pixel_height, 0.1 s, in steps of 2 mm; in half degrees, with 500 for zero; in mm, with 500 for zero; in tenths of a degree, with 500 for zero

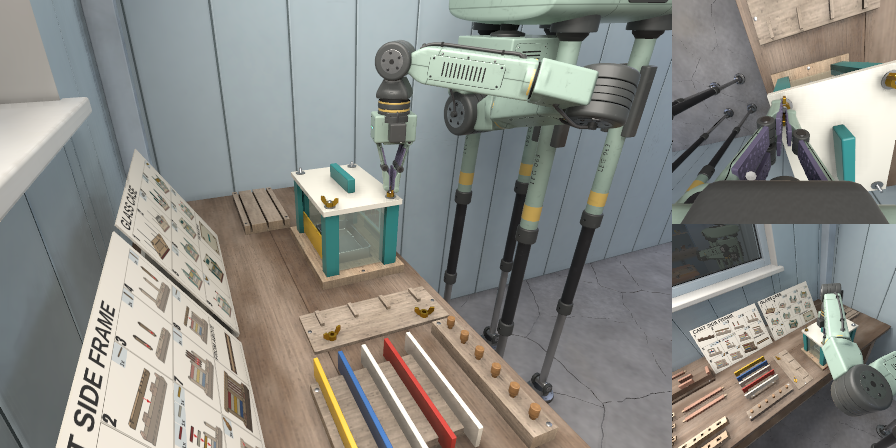R 114 316 820, 1 100 0, -100 1 -9, 3. Base. Camera 1252, 0 45 89, 100 1 0

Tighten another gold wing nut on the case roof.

R390181468500544500497 B500500500
